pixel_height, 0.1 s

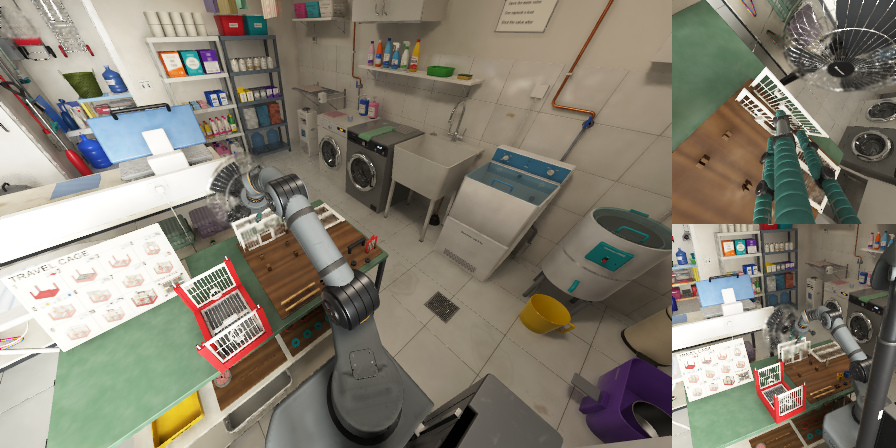R -362 629 772, -34 83 44, -52 -55 65, 41. Base. Camera 847, 0 66 75, 100 0 0

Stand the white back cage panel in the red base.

R255209208512500510500 B500500500
